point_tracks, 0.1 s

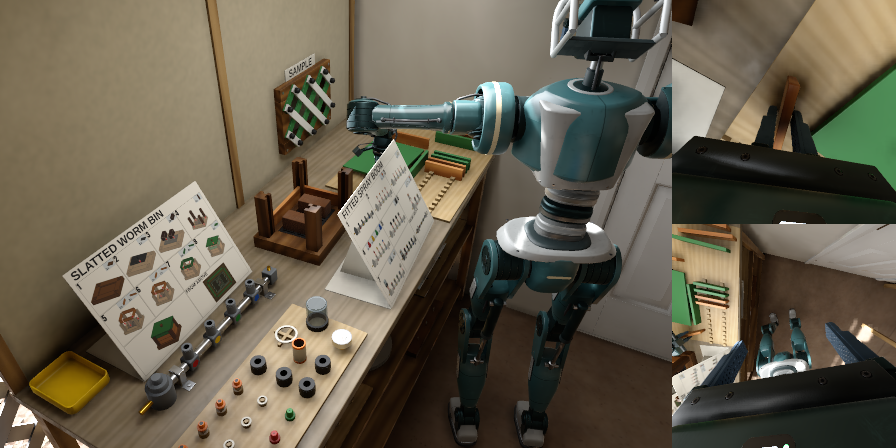R 735 -522 1542, 1 80 59, 100 4 -7, 110. L 153 -137 1771, 1 80 59, 7 -59 80, 21. Base. Camera 1835, -1 -80 -59
0: (593.6, 5.1, 1.470)
1: (559.6, 47.3, 1.546)
2: (604.6, 47.9, 1.537)
10: (381.3, 151.8, 1.700)
11: (379.9, 179.7, 1.787)
12: (379.8, 186.1, 1.755)
base: (0.000, 0.000, 0.000)

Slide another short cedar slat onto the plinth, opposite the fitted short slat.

10: (381.3, 151.8, 1.700)
11: (379.8, 181.3, 1.779)
12: (379.8, 184.4, 1.763)
